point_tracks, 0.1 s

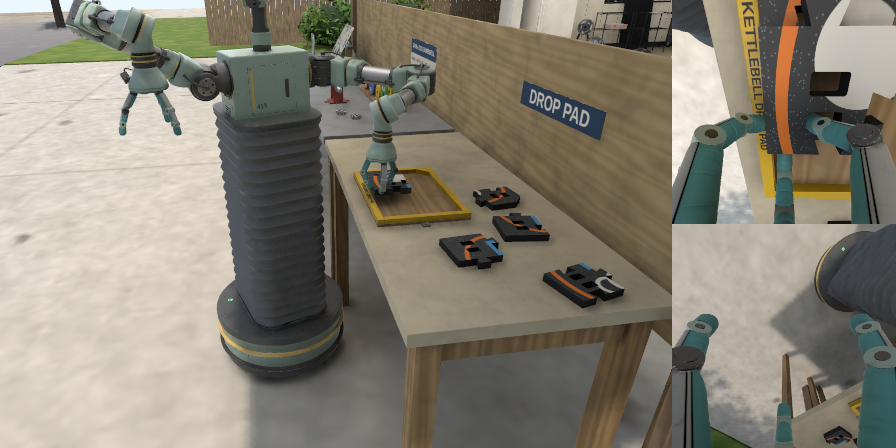R -468 -256 1279, 2 89 45, 89 -21 39, 142, tips 0 -82 147, 71 41 147, -71 41 147. L 137 -117 1535, -2 89 45, 80 -26 54, 42, tips 0 32 147, 25 -14 146, -23 -12 146. Base. Camera 1498, -2 -89 -45
0: (146.4, 77.6, 1.225)
1: (122.1, 129.2, 1.247)
2: (186.7, 120.7, 1.311)
3: (0.000, -0.082, 0.147)
4: (0.071, 0.041, 0.147)
5: (-0.071, 0.041, 0.147)
10: (380.9, 148.9, 1.481)
11: (386.0, 183.6, 1.552)
12: (371.1, 187.9, 1.519)
13: (0.000, 0.032, 0.147)
14: (0.025, -0.014, 0.146)
15: (-0.023, -0.012, 0.146)
base: (0.000, 0.000, 0.000)

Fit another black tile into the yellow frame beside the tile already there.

0: (146.3, 77.6, 1.225)
1: (122.0, 129.2, 1.247)
2: (186.6, 120.7, 1.311)
10: (380.6, 148.9, 1.480)
11: (384.2, 184.0, 1.548)
12: (372.9, 187.4, 1.522)
13: (0.000, 0.017, 0.142)
14: (0.013, -0.004, 0.141)
15: (-0.014, -0.002, 0.141)
